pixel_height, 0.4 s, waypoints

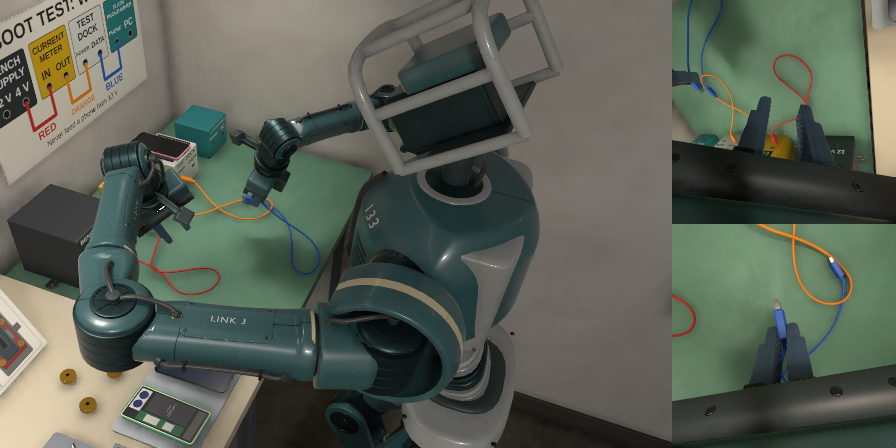R -104 844 1041, -24 93 27, 32 -19 93, 8. L -228 752 824, 18 92 35, -74 36 -57, 27. Base. Camera 970, 5 65 75, 100 -8 0

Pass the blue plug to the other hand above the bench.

R234204138507455499492 L187211212493443462500 B500500500
